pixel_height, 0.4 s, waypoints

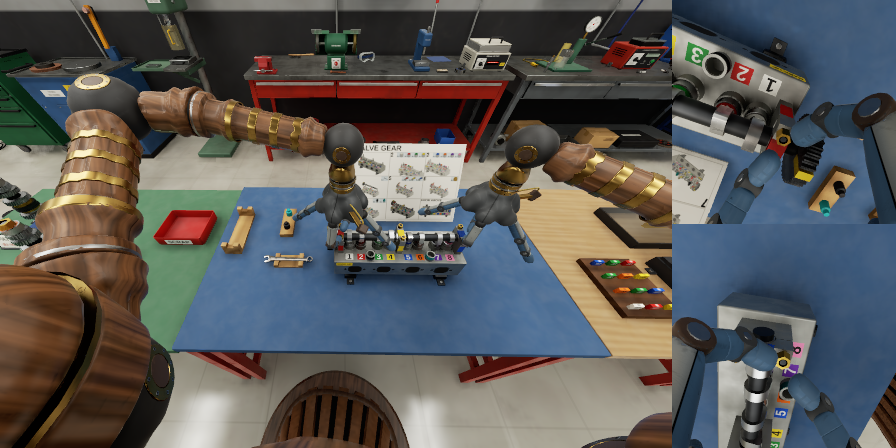R 382 513 406, 0 100 0, -59 0 -80, 21, tips 0 -22 163, 147 0 157, 0 19 162, -144 0 160. L 14 512 410, 0 100 0, -38 0 -93, 21, tips 0 22 163, 146 0 157, 0 -19 162, -146 0 158. Base. Head 10 48. Camera 689, 0 75 66, 100 0 0

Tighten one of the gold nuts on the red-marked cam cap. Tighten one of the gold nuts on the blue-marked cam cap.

R467235177500501500501t500501500i500500501m500501500r497500497 L340234176500500500499t500499500i500500500m500499501r500500500 B500500500
